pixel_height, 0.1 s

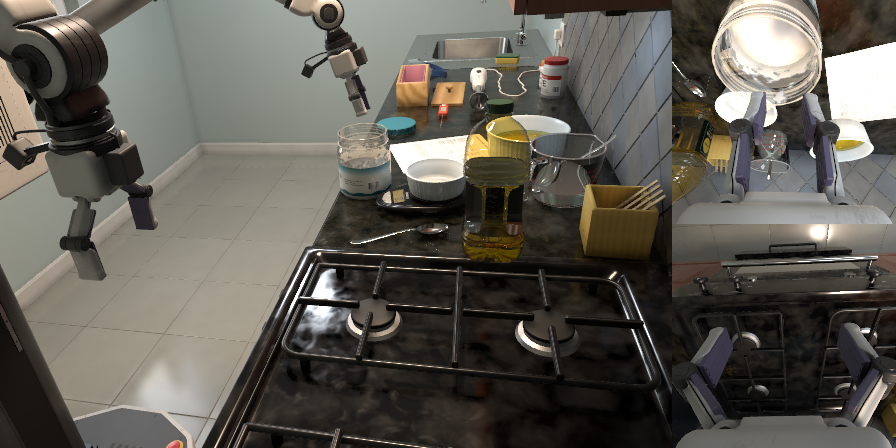R -272 299 515, 0 100 0, 22 0 97, 96. L 29 363 1214, 28 95 -10, 24 3 97, 34. Camera 567, -4 48 87, 100 9 0

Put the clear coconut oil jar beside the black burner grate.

R122251268 L365105197502499494500
